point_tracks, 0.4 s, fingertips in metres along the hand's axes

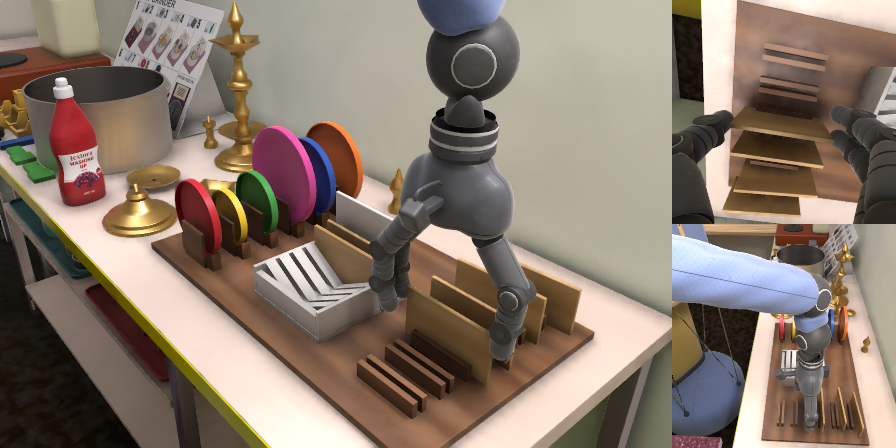R 112 91 658, -1 88 47, -73 -33 60, 109, tips 0 -68 177, 15 61 179, -15 66 178. Camera 471, 0 -88 -47
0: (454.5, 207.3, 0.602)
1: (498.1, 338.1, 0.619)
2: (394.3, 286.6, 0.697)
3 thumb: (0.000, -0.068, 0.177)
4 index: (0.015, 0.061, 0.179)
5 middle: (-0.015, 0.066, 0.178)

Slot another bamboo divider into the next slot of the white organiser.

0: (441.9, 144.6, 0.587)
1: (479.3, 277.1, 0.610)
2: (388.1, 237.0, 0.678)
3 thumb: (0.000, -0.061, 0.177)
4 index: (0.015, 0.058, 0.178)
5 middle: (-0.015, 0.055, 0.178)
